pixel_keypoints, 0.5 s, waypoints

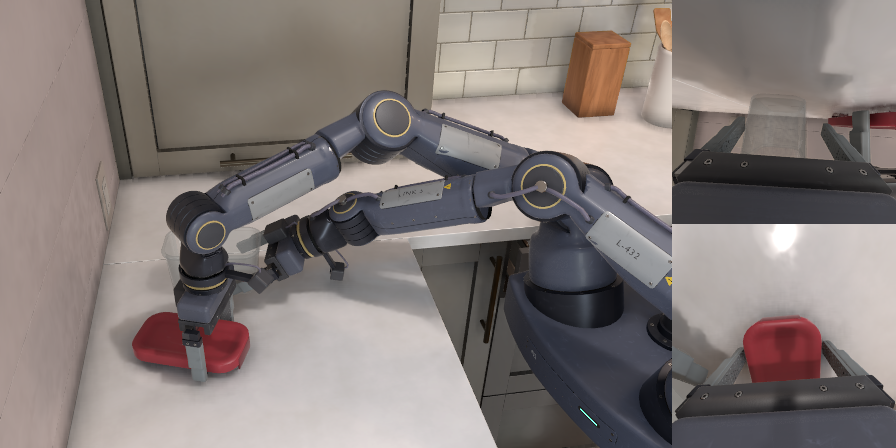R -185 183 1057, 0 83 55, -21 54 -81, 110. L -165 72 1182, -88 36 31, -6 55 -83, 110. Camera 754, 0 -83 -55

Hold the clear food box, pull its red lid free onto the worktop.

R380485466 L495524492
